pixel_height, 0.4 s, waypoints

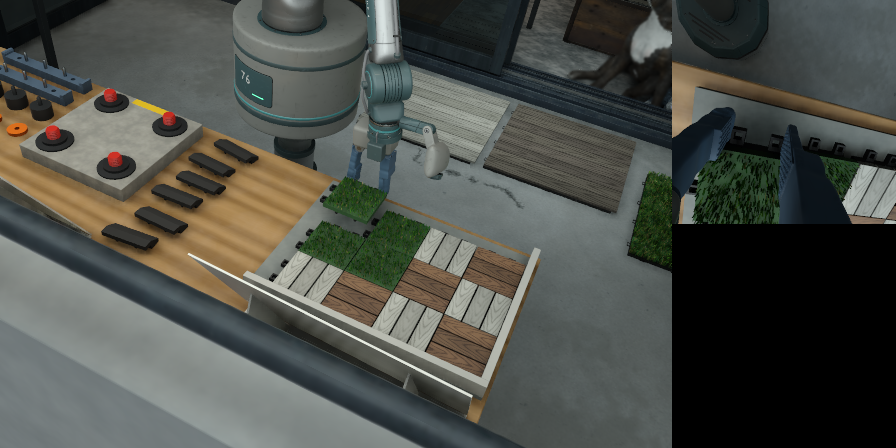R 167 858 1031, 8 100 -3, 87 -9 -48, 55. Base. Camera 919, 6 68 73, 100 -8 0

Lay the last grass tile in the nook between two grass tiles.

R380192052500500500491 B500500500
